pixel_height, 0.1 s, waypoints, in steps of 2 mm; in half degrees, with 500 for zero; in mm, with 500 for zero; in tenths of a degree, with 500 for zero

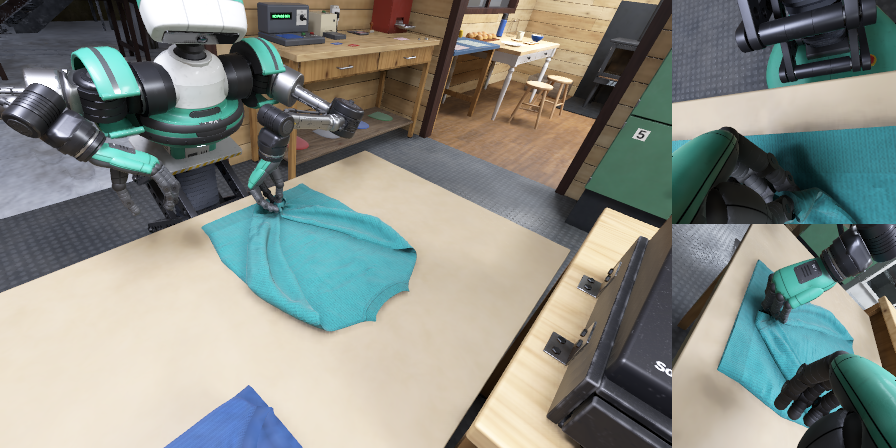R -325 404 549, 13 98 -12, 85 -4 53, 41, tips 15 19 125, 21 75 125, 4 75 125, -13 76 122, -28 78 110. L -98 498 725, 47 88 -11, 86 -48 -18, 0, tips 14 -52 120, 22 -60 127, 2 -55 125, -12 -49 122, -28 -50 109. Base. Camera 1331, 6 61 79, 100 -9 0

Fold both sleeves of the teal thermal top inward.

R150203464500500500499t500500500m500499500r500500500l500500500 L279201417503500514509t501516504i499504498m502498500r500491500l500492500 B500500500
